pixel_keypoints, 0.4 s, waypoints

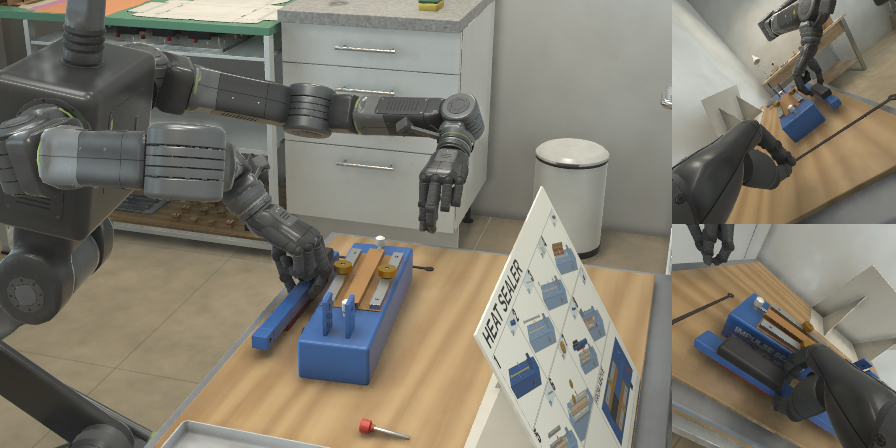R -52 95 1597, 9 93 36, 94 4 -34, 21, tips 15 29 125, 24 66 126, 7 65 127, -10 40 66, -21 39 59. L 159 1 1761, -12 99 3, 31 1 95, 0, tips 13 -42 124, 23 -47 125, 6 -53 125, -10 -42 60, -22 -41 54. Base. Camera 753, -1 -92 -39

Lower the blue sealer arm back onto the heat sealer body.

R458483500459590498472591502t502522492i499485497m499489495r500500496l501500497 L599396500t502496499i501498500m500501499r500500499l501500500 B500500500
